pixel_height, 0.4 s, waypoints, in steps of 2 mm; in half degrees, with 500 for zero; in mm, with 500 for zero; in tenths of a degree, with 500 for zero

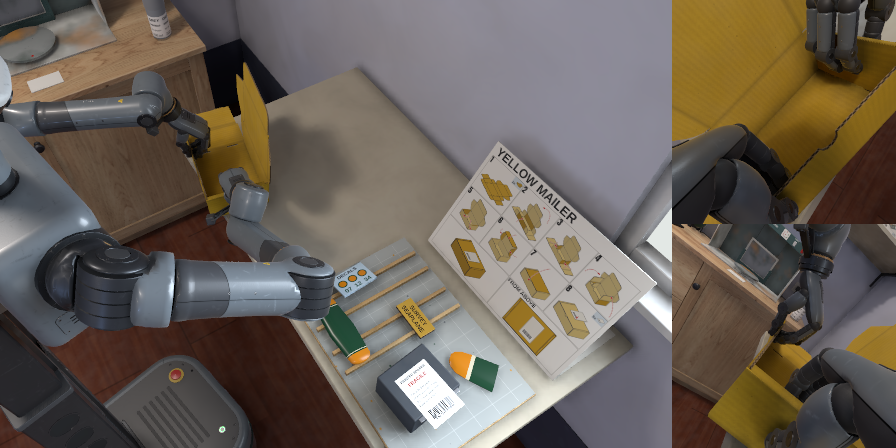R -255 1122 897, -9 96 25, -37 -26 89, 10, tips 17 30 124, 25 57 121, 6 57 121, -14 57 116. L -374 1117 1043, -22 98 -2, -95 -22 -20, 0, tips 16 -38 122, 24 -53 122, 6 -51 122, -13 -48 119. Base. Camera 2019, 0 81 59, 100 0 0

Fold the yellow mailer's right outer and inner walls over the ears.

R233199443478502492490t504527491i499487494m500489494r501489495 L192156446499500501500t505471486i499513494m500505497r500501500 B500500500
